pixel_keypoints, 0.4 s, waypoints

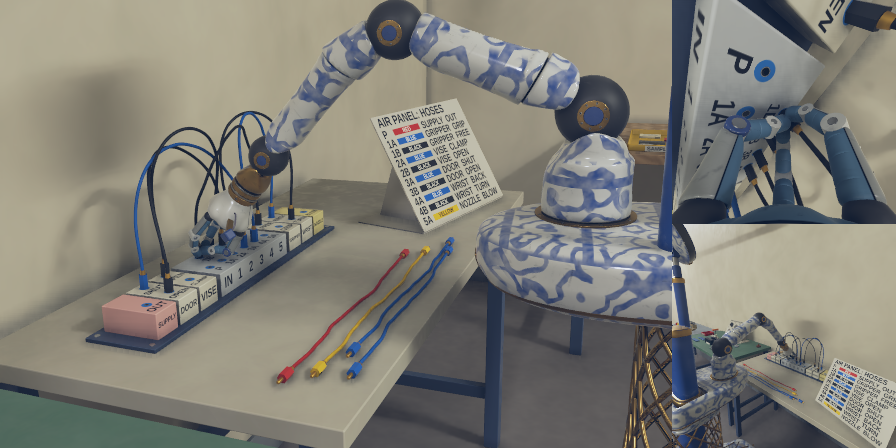R -260 53 1516, -55 70 45, -74 -66 13, 0, tips 0 0 139, 11 4 145, -11 5 145. Base. Camera 530, -3 -96 -27

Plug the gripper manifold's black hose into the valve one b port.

R397468498374542497363527498t500483507i503504500m497504500 B500500500
